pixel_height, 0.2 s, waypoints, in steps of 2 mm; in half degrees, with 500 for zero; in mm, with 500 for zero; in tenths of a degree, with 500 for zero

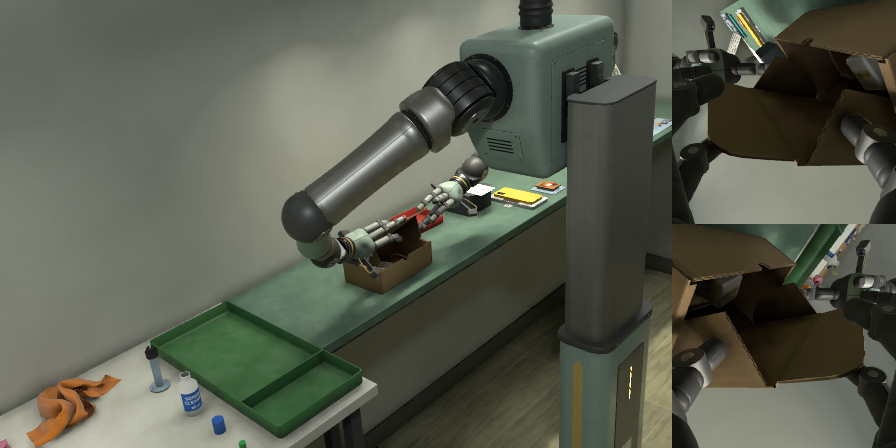R 151 808 1811, -73 35 -59, 20 -72 -66, 126, tips 0 -51 145, 23 47 147, 0 103 128, -23 47 147. L 25 806 1680, 58 34 74, -66 72 19, 126, tips 0 51 145, 23 -48 147, 0 -103 128, -23 -48 147. Base. Camera 1798, -5 40 92, 99 11 0

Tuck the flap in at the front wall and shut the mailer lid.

R425221492512500497500t500500500i500500500m500500500r500498500 L380246494497500513499t500498500i500500500m500500501r500500500 B500500500
